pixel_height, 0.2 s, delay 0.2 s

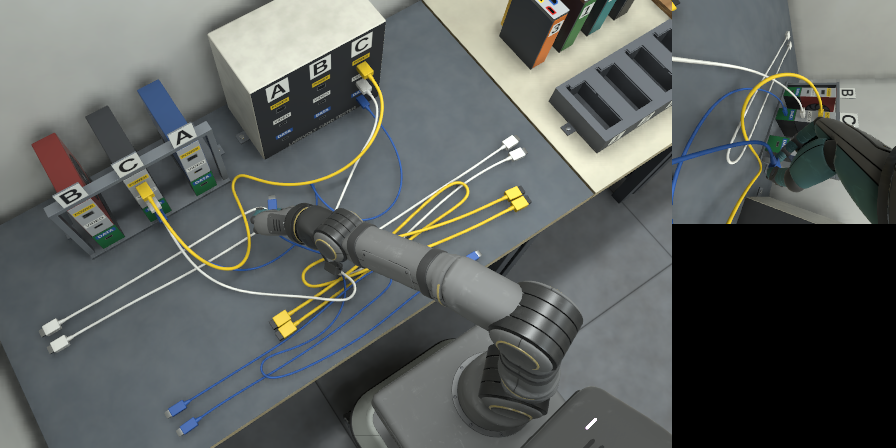R -116 1020 444, -8 76 64, -100 -2 -9, 4, tips 13 27 104, 13 50 105, 6 38 52. Base. Camera 1127, 0 92 38, 100 0 0

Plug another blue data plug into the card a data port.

R237203103501469502496t502513496i502487495m500500500 B500500500
